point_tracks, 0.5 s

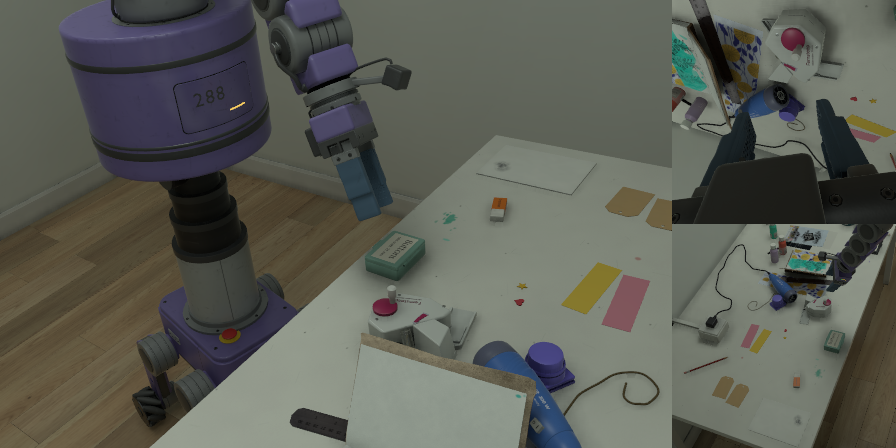R 46 -26 848, 36 92 12, 28 -23 93, 56. Camera 624, -10 -84 -53
0: (337.6, 110.4, 0.833)
1: (365.0, 208.5, 0.812)
2: (379.4, 195.9, 0.883)

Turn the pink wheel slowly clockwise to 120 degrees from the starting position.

done
